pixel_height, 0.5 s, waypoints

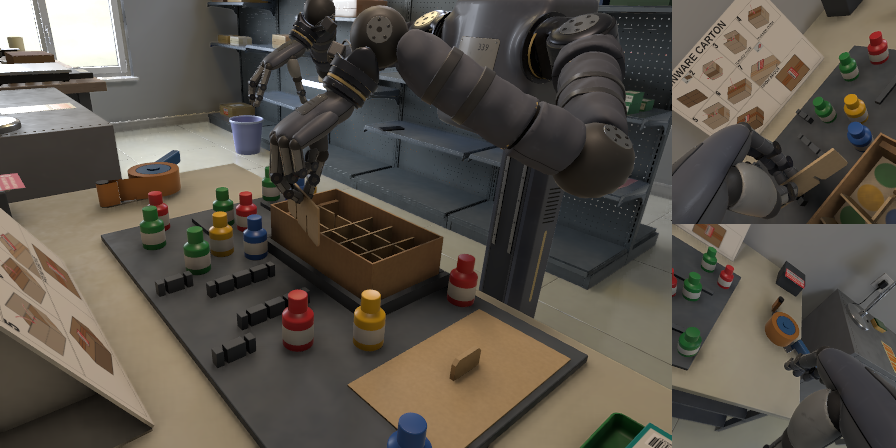R -127 195 1141, 0 100 0, -91 0 -41, 96, tips 15 -12 123, 21 106 124, 4 106 125, -13 107 122, -28 104 102. L -42 226 615, 3 100 1, 93 -3 36, 1, tips 15 -38 124, 23 -54 125, 7 -54 125, -10 -41 62, -21 -40 56. Base. Camera 386, 1 41 91, 100 -3 0

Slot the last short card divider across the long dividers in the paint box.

R279099191 L315171167500566499499t501498499i500501500m500501499r500500500l500500500 B500500500
